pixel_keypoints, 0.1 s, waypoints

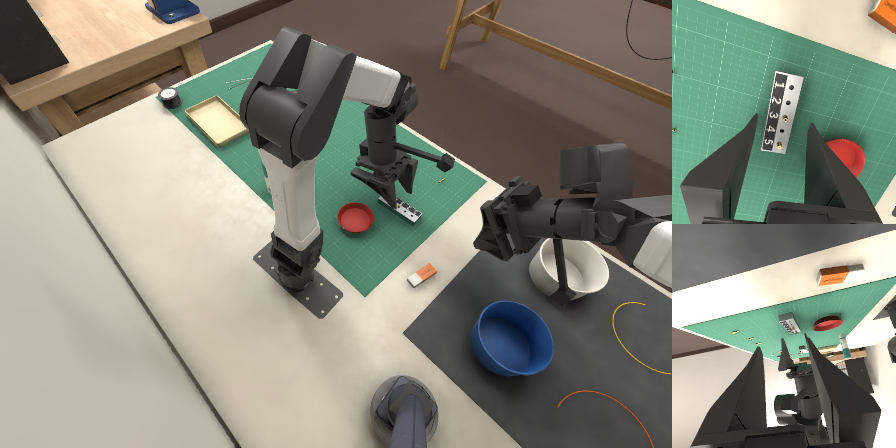R 272 25 608, -46 -4 89, -76 54 -37, 48. L 142 -59 736, 16 67 73, -66 62 -42, 54. Camera 1453, 0 -55 -83

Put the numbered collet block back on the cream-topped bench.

R719528500661504500638535500 L562394515554476512573447512
